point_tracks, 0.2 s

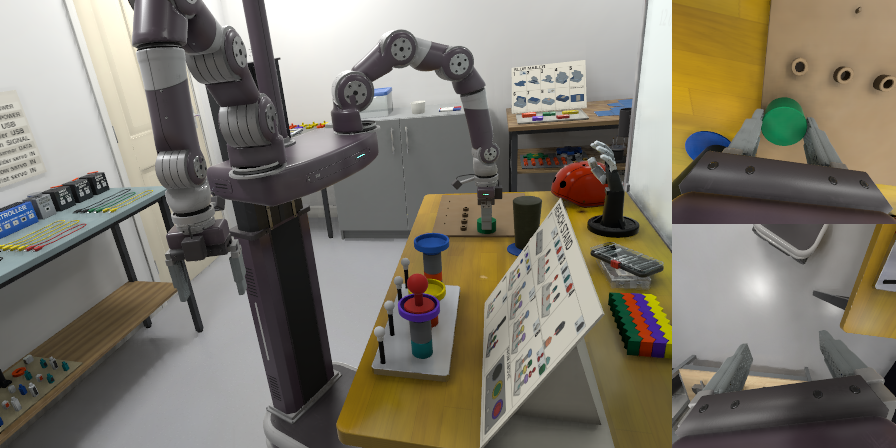R -220 116 822, 13 92 36, 99 -12 -4, 94. L 470 -8 1433, 14 92 37, 30 -40 87, 56. Base. Camera 1364, -13 -92 -37
0: (195.9, 226.2, 0.779)
1: (180.7, 291.7, 0.825)
2: (243.2, 284.3, 0.820)
10: (485.1, 184.0, 1.388)
11: (486.1, 215.8, 1.466)
12: (485.7, 225.4, 1.400)
base: (0.000, 0.000, 0.000)

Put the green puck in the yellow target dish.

0: (195.8, 226.2, 0.779)
1: (180.7, 291.7, 0.825)
2: (243.2, 284.2, 0.820)
10: (484.8, 183.9, 1.389)
11: (485.8, 216.4, 1.462)
12: (485.5, 224.7, 1.405)
